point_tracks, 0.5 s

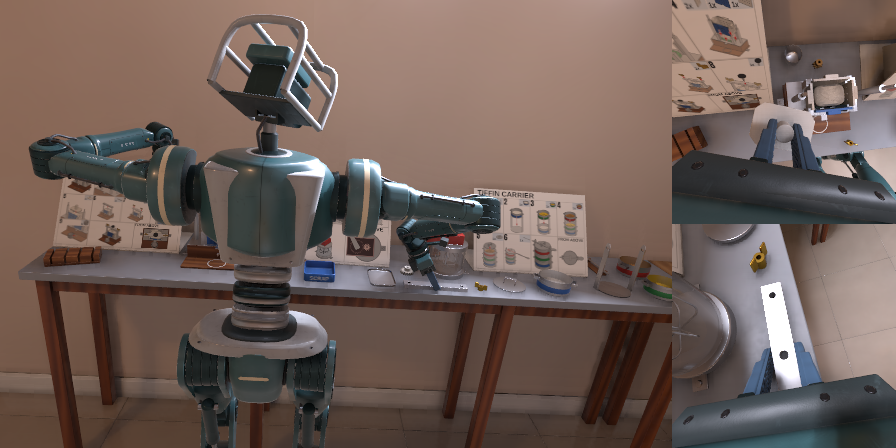R 320 193 1479, 46 83 32, 0 35 -94, 30. L -509 -100 1458, 2 77 64, 96 17 -23, 21. Base. Camera 690, 8 -93 -35
0: (419.3, 252.7, 1.441)
1: (432.5, 279.2, 1.502)
2: (435.7, 286.5, 1.455)
10: (165.7, 159.4, 1.381)
11: (181.0, 192.5, 1.453)
12: (169.8, 190.5, 1.463)
base: (0.000, 0.000, 0.000)

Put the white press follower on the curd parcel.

0: (419.3, 252.7, 1.441)
1: (432.8, 279.8, 1.498)
2: (435.4, 285.8, 1.460)
10: (209.0, 159.9, 1.425)
11: (218.5, 191.1, 1.504)
12: (209.3, 190.2, 1.505)
